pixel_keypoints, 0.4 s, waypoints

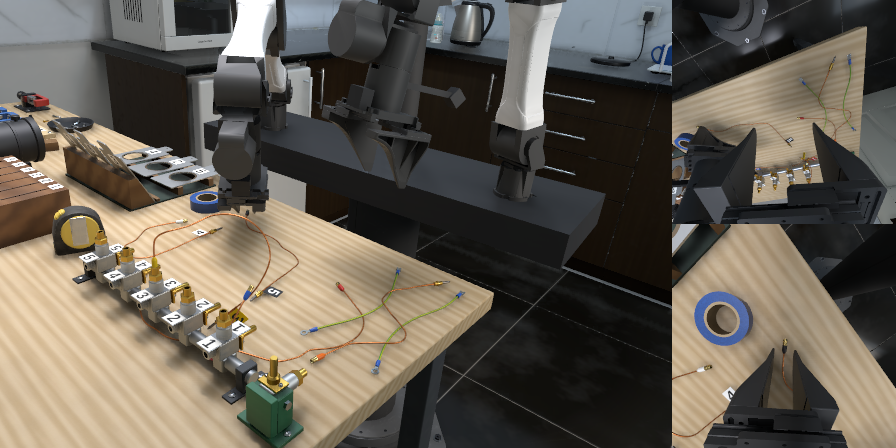R -160 -31 975, -8 80 59, 100 3 9, 25. L 73 -77 802, -24 92 30, 57 38 -73, 75. Camera 419, 6 -90 -43

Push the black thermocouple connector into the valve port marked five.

R409391504398477503423478503 L571301500
